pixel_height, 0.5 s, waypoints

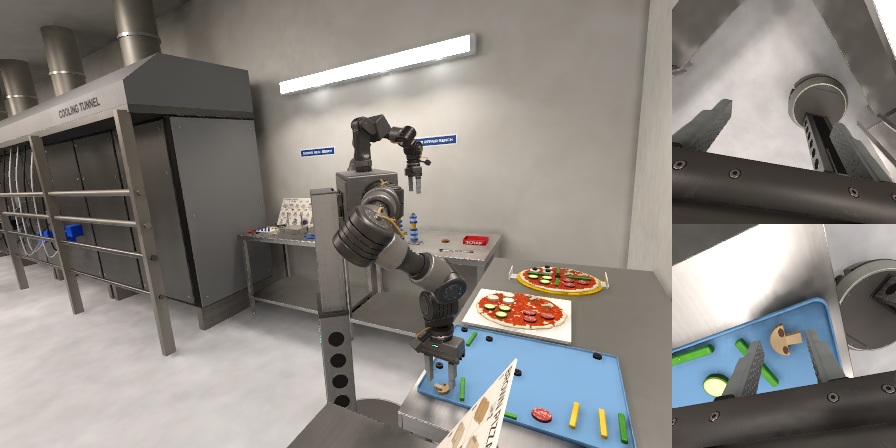R 220 584 785, 0 100 0, -76 0 66, 48. L 386 212 1763, 0 100 0, 10 0 -100, 110. Base. Camera 624, -2 20 98, 100 8 0

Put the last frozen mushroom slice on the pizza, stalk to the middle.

R441384019 L414189411 B500500500
